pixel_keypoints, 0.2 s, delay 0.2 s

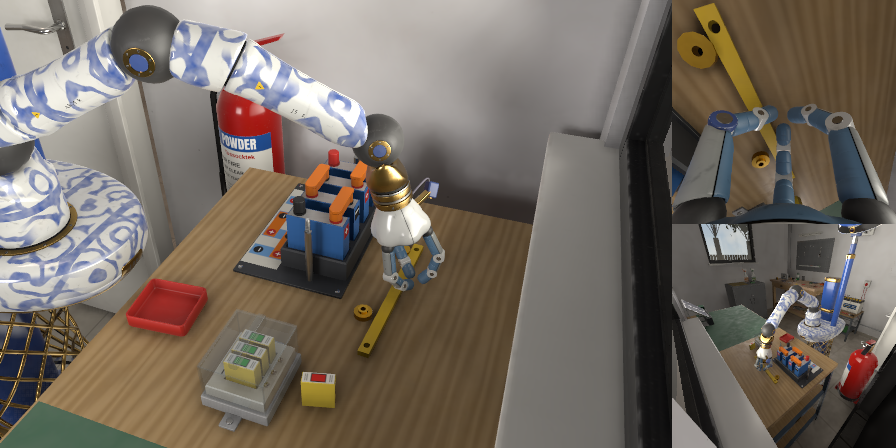R 126 87 963, 27 81 52, 30 44 -85, 14, tips 0 -17 144, 12 7 143, -13 7 143. Base. Camera 692, 0 -80 -61

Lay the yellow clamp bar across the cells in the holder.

R564486481556568490582585489t500494503i508505504m493505504 B500500500
